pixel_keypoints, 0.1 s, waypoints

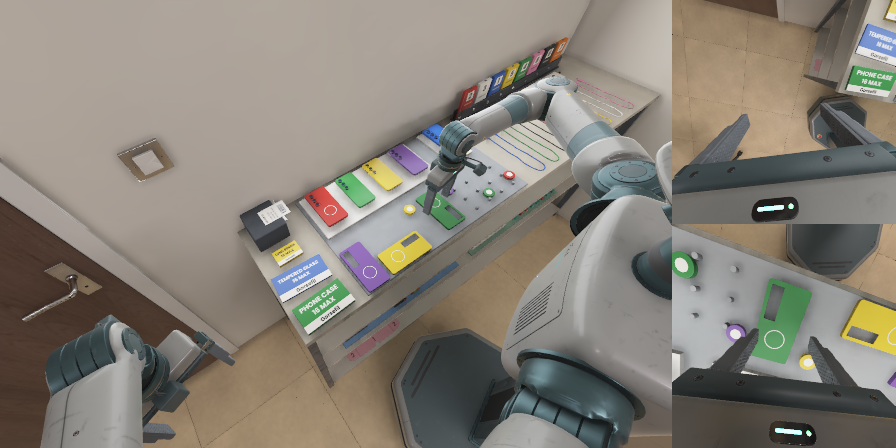R 326 -73 1022, 5 57 82, -72 59 -36, 90. L -243 300 558, 6 57 82, 58 -69 43, 128. Base. Camera 866, -6 -57 -82

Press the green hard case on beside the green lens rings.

R613428504616454500591479508 L328735501393697501329811500 B500500500
